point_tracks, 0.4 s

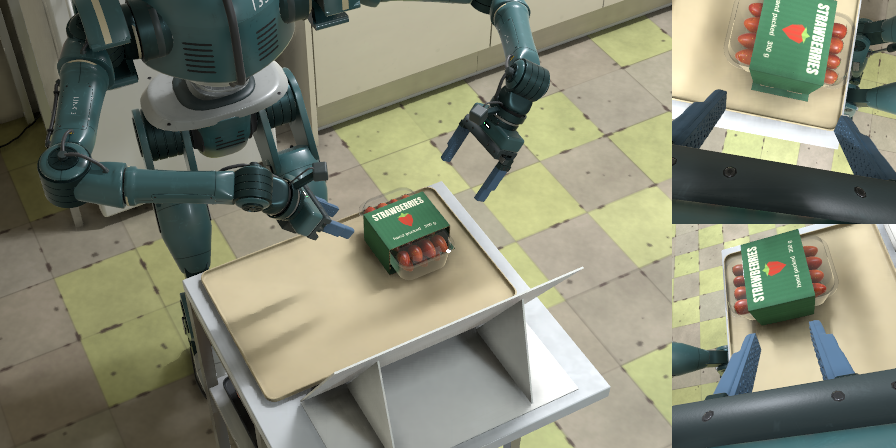R 4 -5 1948, 66 25 71, 44 64 -63, 50. L 234 -90 2028, -47 76 44, -45 -64 63, 108. Base. Camera 2326, -4 -69 -72
0: (289.8, 201.7, 1.863)
1: (328.5, 207.4, 1.970)
2: (346.2, 232.7, 1.926)
10: (499.5, 120.2, 1.975)
11: (446.1, 152.4, 2.068)
12: (482.7, 195.5, 1.988)
base: (0.000, 0.000, 0.000)

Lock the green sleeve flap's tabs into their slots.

done
